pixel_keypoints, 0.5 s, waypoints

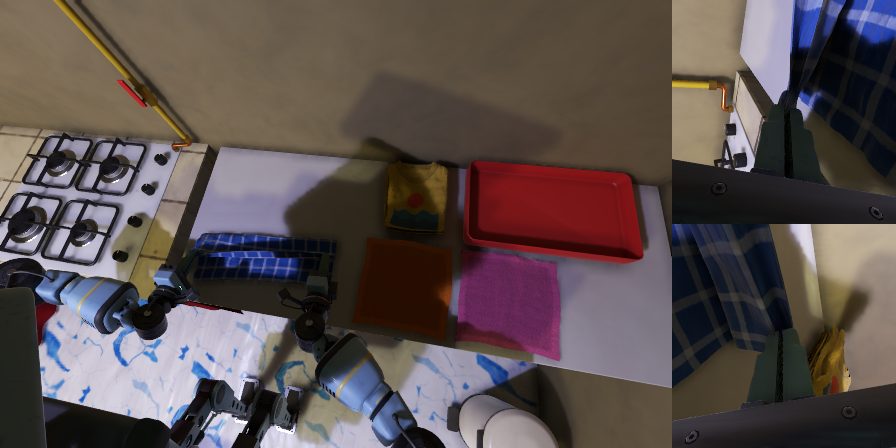R -29 98 841, 14 -70 70, -5 -71 -70, 2. L -423 94 900, 15 -70 70, 5 71 70, 3. Base. Camera 898, -11 -35 -93

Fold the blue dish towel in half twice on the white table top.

R481623530489574536488564532 L338608521361564527357554523 B500500500
